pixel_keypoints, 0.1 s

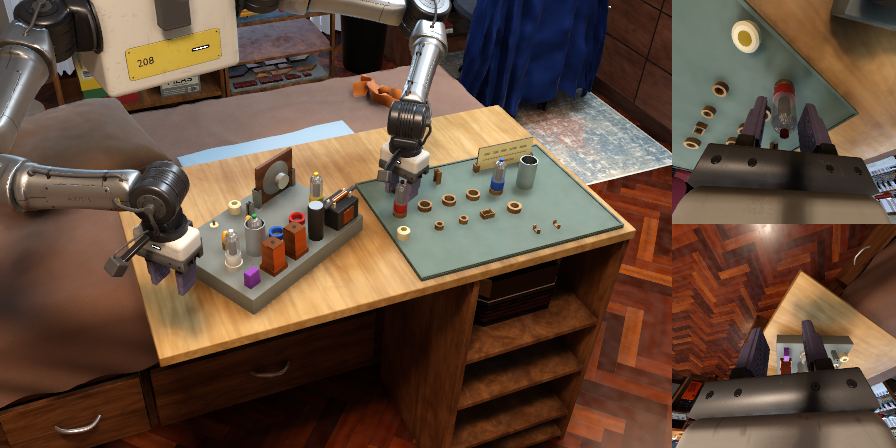R -267 88 1246, -2 78 62, -89 -30 35, 42. L 144 -76 1656, -2 78 62, -77 -40 49, 41. Base. Camera 1829, 1 -78 -62

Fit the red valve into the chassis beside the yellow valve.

R329493500 L568380502553441502576456502
